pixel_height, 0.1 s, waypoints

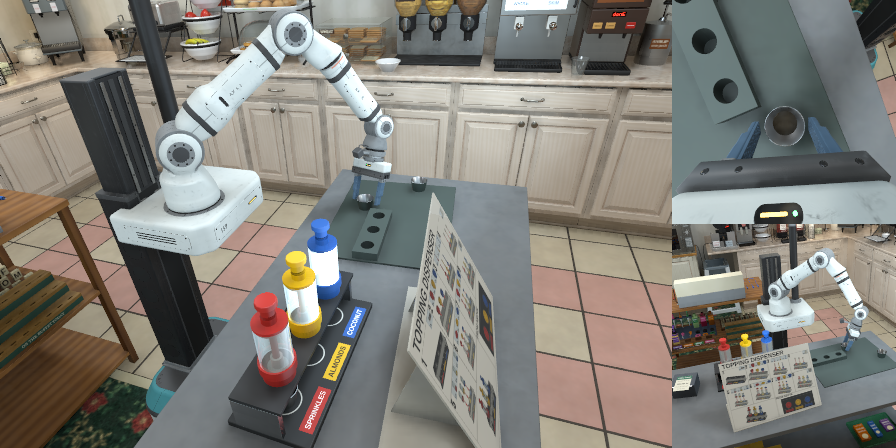R 58 651 1154, -20 94 -27, -83 -1 56, 69. Base. Camera 690, -3 54 84, 100 6 0

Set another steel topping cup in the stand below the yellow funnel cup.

R365197039500500501478 B500500500
